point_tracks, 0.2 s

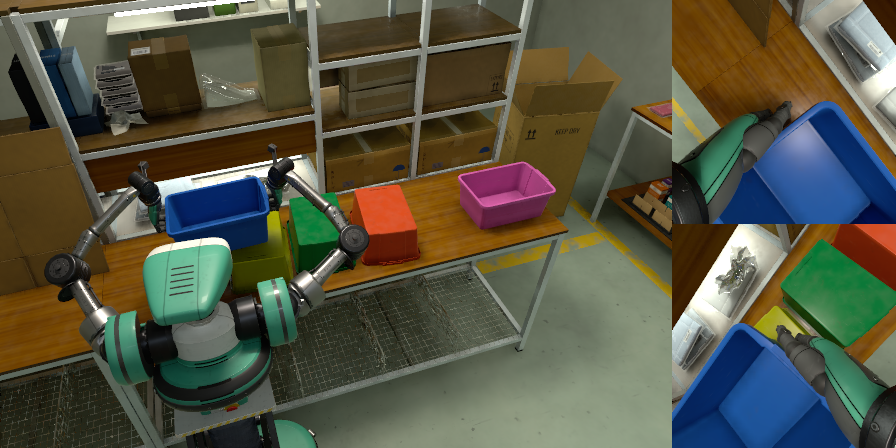R -284 -87 1760, -82 42 38, 50 21 84, 0, tips 63 96 80, 23 72 96, 5 77 101, -13 70 96, -31 61 86. L -545 -29 1716, 66 25 71, 70 -56 -45, 0, tips 64 -96 80, 23 -75 98, 5 -78 104, -13 -73 99, -31 -61 86. Base. Camera 1401, -3 -76 -65
0: (281.2, 183.0, 1.714)
1: (252.9, 197.7, 1.751)
2: (256.5, 199.2, 1.768)
3: (0.063, 0.096, 0.080)
4: (0.023, 0.072, 0.096)
5: (0.005, 0.077, 0.101)
6: (-0.013, 0.070, 0.096)
7: (-0.031, 0.061, 0.086)
10: (144.5, 204.9, 1.631)
11: (178.5, 212.9, 1.711)
12: (175.3, 216.2, 1.720)
13: (0.064, -0.096, 0.080)
14: (0.023, -0.075, 0.098)
15: (0.005, -0.078, 0.104)
16: (-0.013, -0.073, 0.099)
17: (-0.031, -0.061, 0.086)
base: (0.000, 0.000, 0.000)

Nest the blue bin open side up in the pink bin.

0: (280.1, 183.3, 1.713)
1: (251.7, 198.0, 1.750)
2: (255.3, 199.4, 1.767)
5: (0.005, 0.076, 0.102)
6: (-0.013, 0.070, 0.097)
10: (146.0, 204.8, 1.631)
11: (180.1, 212.7, 1.711)
12: (176.9, 216.1, 1.720)
13: (0.064, -0.095, 0.080)
14: (0.023, -0.074, 0.099)
15: (0.005, -0.076, 0.104)
16: (-0.013, -0.071, 0.099)
17: (-0.031, -0.061, 0.085)
base: (0.000, -0.027, 0.000)
